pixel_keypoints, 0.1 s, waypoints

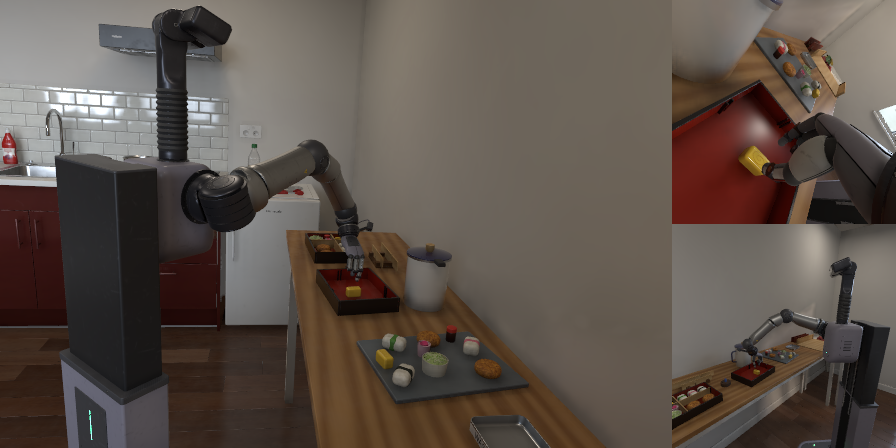R 56 151 1388, -7 97 25, 28 26 -93, 18, tips 13 18 105, 13 60 105, 5 36 63, -8 34 56. Base. Camera 557, 7 -97 -25

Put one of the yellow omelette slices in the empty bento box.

R521530504516583504520591504t500500500i500500500m500500500r500500498 B500500500
